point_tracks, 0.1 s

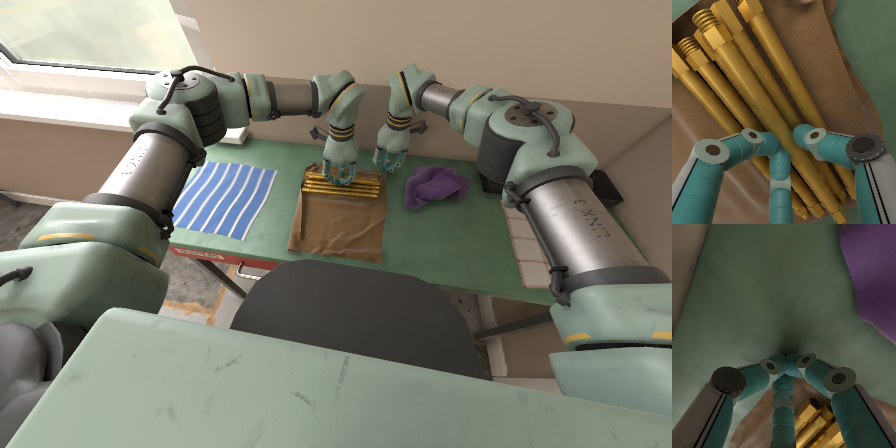R 157 -178 701, 0 53 85, -15 84 -52, 0, tips 0 -5 148, 5 4 147, -9 4 148. L 13 -131 660, 0 56 83, 14 -82 55, 9, tips 0 17 146, 7 -8 143, -7 -8 143. Base. Head 10 56. Camera 1243, 0 -56 -83
0: (393.8, 132.9, 0.599)
1: (385.2, 164.0, 0.706)
2: (385.0, 168.5, 0.696)
3: (0.000, -0.005, 0.148)
4: (0.005, 0.004, 0.147)
5: (-0.009, 0.004, 0.148)
10: (340.3, 143.9, 0.560)
11: (340.2, 175.0, 0.668)
12: (338.9, 182.1, 0.652)
13: (0.000, 0.017, 0.146)
14: (0.007, -0.008, 0.143)
15: (-0.007, -0.008, 0.143)
base: (0.000, 0.000, 0.000)
head: (0.173, 0.976)

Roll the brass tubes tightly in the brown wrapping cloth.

0: (393.8, 132.9, 0.599)
1: (385.5, 158.6, 0.719)
2: (384.7, 174.2, 0.683)
3: (0.000, 0.028, 0.123)
4: (-0.030, -0.018, 0.111)
5: (0.030, -0.018, 0.111)
10: (340.1, 143.5, 0.559)
11: (339.8, 175.9, 0.664)
12: (338.9, 180.7, 0.653)
13: (0.000, 0.005, 0.140)
14: (0.000, -0.001, 0.137)
15: (0.000, 0.000, 0.138)
